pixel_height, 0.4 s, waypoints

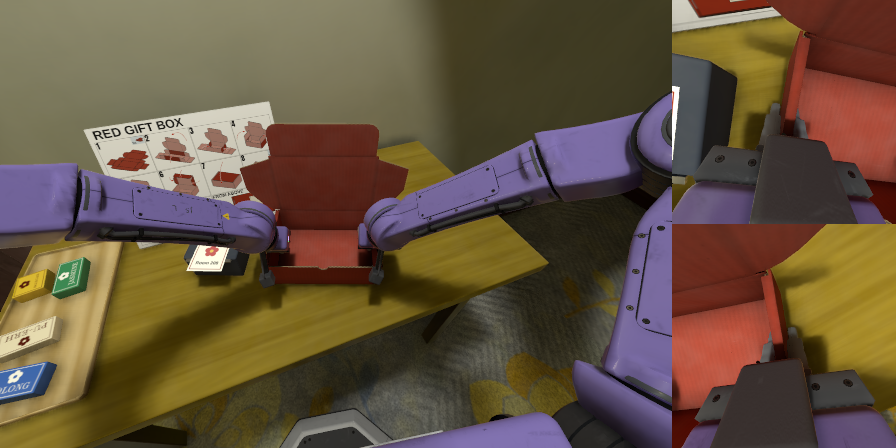R 96 532 404, 0 88 47, 100 0 -1, 14. L -149 534 396, 1 89 46, 100 0 -1, 14. Base. Camera 568, 0 75 66, 100 0 0

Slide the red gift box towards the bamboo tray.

R373243036499500500497 L277246035501501500497 B500500499
